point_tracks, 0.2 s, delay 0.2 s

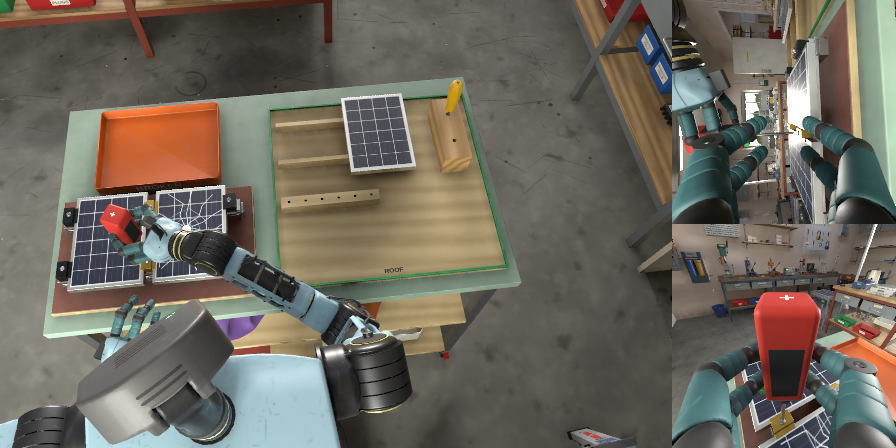R -429 14 1127, -91 -19 38, 35 -85 40, 34, tips 19 -24 130, 19 26 131, -19 25 131, -19 -25 131. L -403 180 1164, 25 -79 56, -4 57 82, 36, tips 19 26 131, 19 -26 131, -19 -26 131, -19 26 131. Base. Camera 2145, 1 -45 -89
0: (171.2, 241.7, 1.082)
1: (117.7, 241.2, 1.117)
2: (131.0, 218.5, 1.138)
3: (0.019, -0.024, 0.130)
4: (0.019, 0.026, 0.131)
5: (-0.019, 0.025, 0.131)
6: (-0.019, -0.025, 0.131)
10: (116.5, 361.9, 1.097)
11: (146.6, 314.4, 1.187)
12: (140.1, 302.8, 1.141)
13: (0.019, 0.026, 0.131)
14: (0.019, -0.026, 0.131)
15: (-0.019, -0.026, 0.131)
16: (-0.019, 0.026, 0.131)
base: (0.000, 0.000, 0.000)

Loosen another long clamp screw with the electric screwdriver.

0: (173.9, 245.1, 1.095)
1: (122.7, 241.4, 1.132)
2: (132.3, 225.0, 1.148)
3: (0.019, 0.013, 0.108)
4: (0.019, -0.027, 0.091)
5: (-0.019, -0.028, 0.091)
6: (-0.019, 0.027, 0.091)
10: (116.7, 361.9, 1.097)
11: (146.7, 314.4, 1.186)
12: (140.3, 302.8, 1.141)
14: (0.019, -0.027, 0.131)
15: (-0.019, -0.027, 0.131)
16: (-0.019, 0.027, 0.131)
